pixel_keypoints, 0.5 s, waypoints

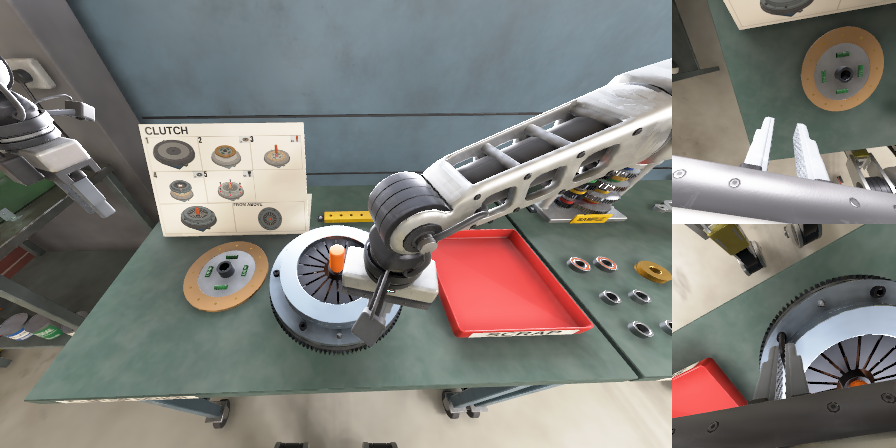R 66 138 359, 0 71 71, -98 -15 15, 5. L -419 -29 393, 1 71 70, 94 24 -25, 24. Base. Head 0 45. Camera 490, 0 -71 -71

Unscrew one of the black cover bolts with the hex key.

R557559481549630480537620491 L197375501 B500500500
